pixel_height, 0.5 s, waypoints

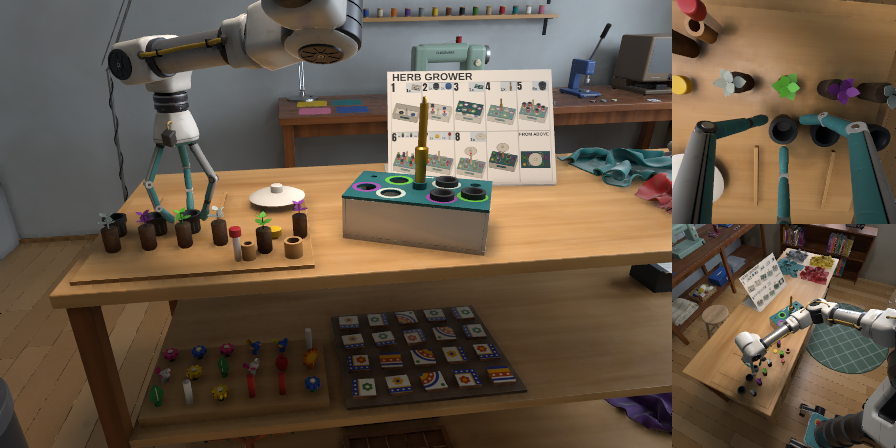R -301 358 865, 0 100 0, -94 0 34, 55, tips 0 -34 200, 29 17 199, -30 17 199. Base. Camera 408, -1 41 91, 100 2 0

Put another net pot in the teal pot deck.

R188213048500500500488t500508500i494497500m506497500 B500500500
